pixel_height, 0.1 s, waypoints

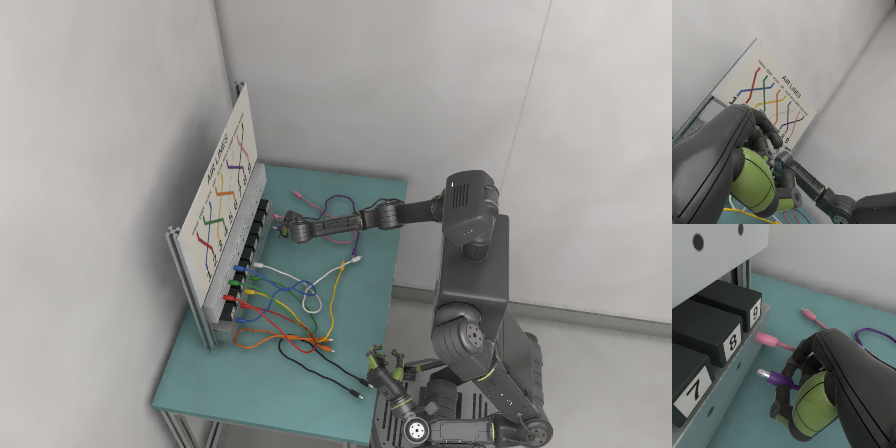R -214 1708 1395, -44 89 15, 18 -7 98, 2, tips 18 34 106, 18 58 108, 7 45 61, -10 44 55, -22 42 50. L 111 1497 826, 10 -9 99, 87 49 -4, 17, tips 17 -25 106, 17 -69 108, 6 -44 75, -10 -40 66, -21 -39 59. Base. Camera 1746, -1 77 64, 100 2 0

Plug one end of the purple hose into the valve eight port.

R281230037499500500499t502511494i503488492m500500500r500500500l500500500 L386345249501500500501t500500500i500500500m500500500l500500499 B500500500
